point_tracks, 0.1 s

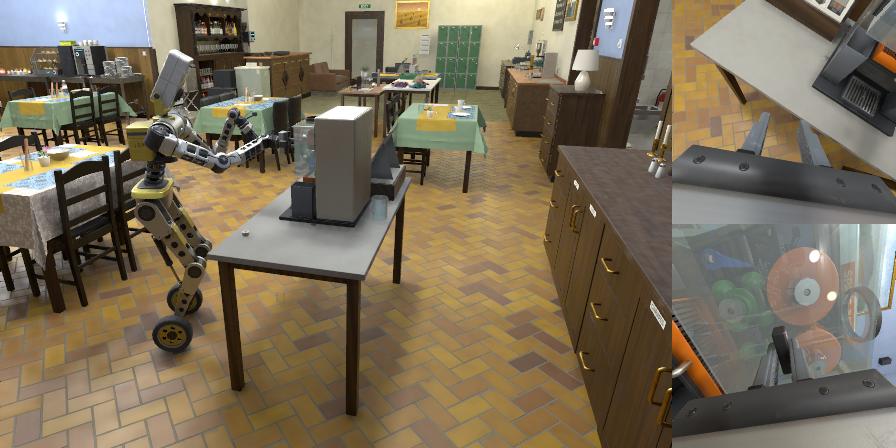R -166 -403 2361, 96 10 -26, -1 -93 -38, 16. L -429 -463 2663, 64 68 35, 11 37 -92, 39. Base. Camera 856, 0 -93 -38
0: (279.8, 141.5, 2.393)
1: (302.1, 146.3, 2.368)
2: (301.8, 139.2, 2.354)
10: (244.3, 125.1, 2.620)
11: (259.0, 142.3, 2.635)
12: (259.4, 140.0, 2.690)
base: (0.000, 0.000, 0.000)

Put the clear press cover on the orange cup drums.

0: (280.3, 141.2, 2.391)
1: (302.6, 144.2, 2.363)
2: (302.4, 140.3, 2.355)
10: (244.2, 125.0, 2.620)
11: (258.9, 142.2, 2.635)
12: (259.3, 140.0, 2.690)
